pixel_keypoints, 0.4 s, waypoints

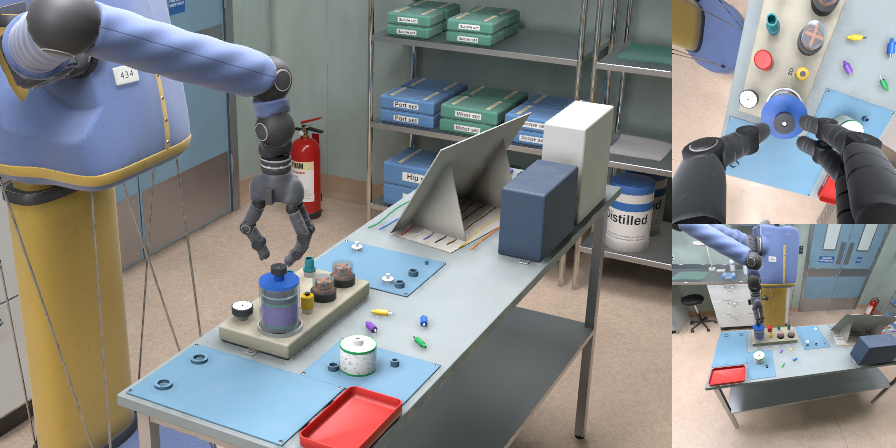R -118 57 2170, 0 92 39, 96 10 -24, 35, tips 0 -30 175, 15 28 177, -15 28 177. Base. Camera 1052, 0 -92 -38

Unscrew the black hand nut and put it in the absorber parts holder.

R440467504427547504455551503t500497501i500504501m500504501 B500499500
